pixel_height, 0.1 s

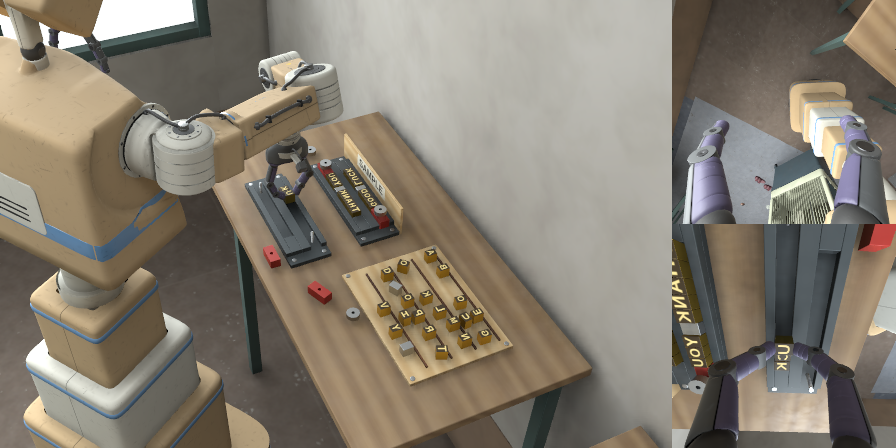R -105 1195 1399, 0 100 0, -91 0 -41, 16, tips 0 -17 145, 0 16 146. L -558 963 1576, 0 100 0, 86 0 -52, 126, tips 0 75 146, 0 -74 147. Base. Camera 1239, 0 68 73, 100 0 0

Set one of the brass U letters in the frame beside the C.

R288191044500500500485t500512495i500481492 L078056276 B500500500
